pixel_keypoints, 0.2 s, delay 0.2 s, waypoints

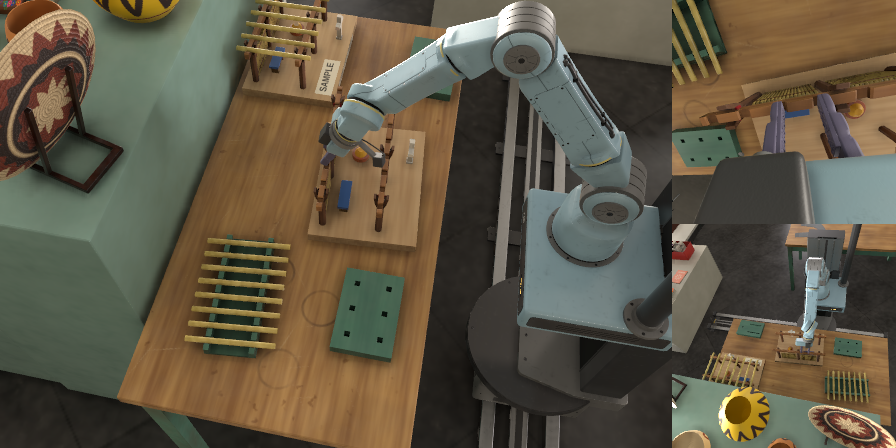R -21 -144 1404, -41 43 81, 14 -84 52, 34. Base. Camera 1294, 0 -53 -85

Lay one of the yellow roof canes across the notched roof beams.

R514346488488407488491378488 B500500500
